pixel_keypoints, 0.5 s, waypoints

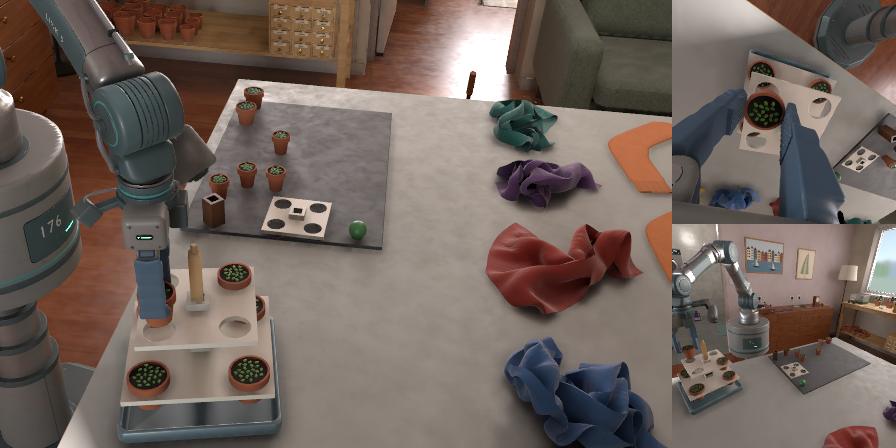R -228 73 957, -7 77 63, -12 -64 76, 46. Base. Camera 1679, 5 -82 -57

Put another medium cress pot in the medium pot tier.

R315502515321630518324585509
